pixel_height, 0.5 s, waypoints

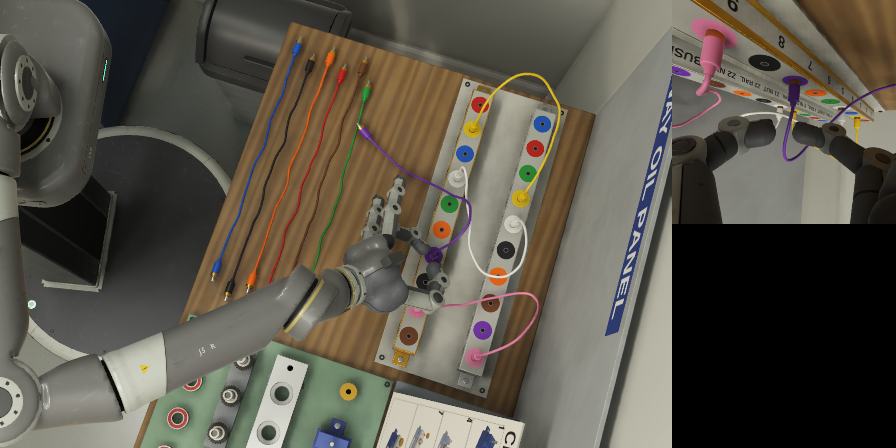R 153 1324 253, 72 60 34, -47 6 88, 15, tips 0 -20 158, 30 125 157, 0 18 160, -30 124 157. Base. Camera 1408, 0 97 23, 100 0 0

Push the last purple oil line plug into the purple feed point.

R430278178452500513501t500500500i500500500m500500500r500500500 B500500500
